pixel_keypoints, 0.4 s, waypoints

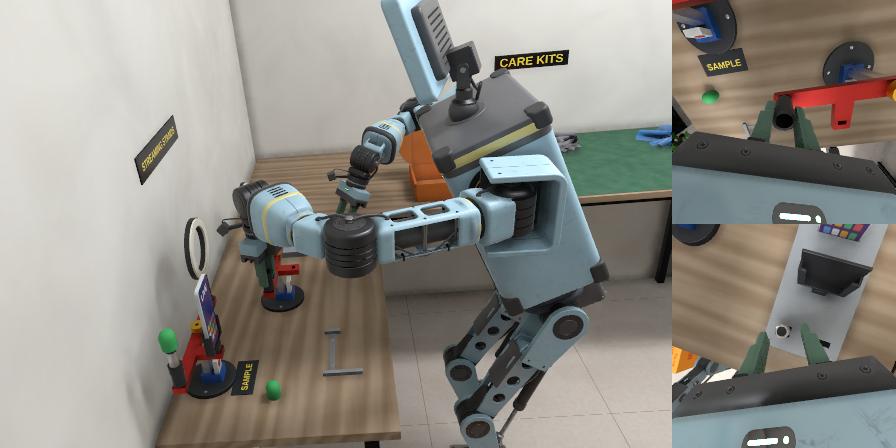R 19 -4 1749, -32 92 24, -49 -38 78, 44. L -162 127 1342, 9 88 47, 38 -47 80, 26. Base. Camera 1703, -9 -88 -47

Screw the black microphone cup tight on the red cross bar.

R518443500 L423513499433575491428582508 B500500500
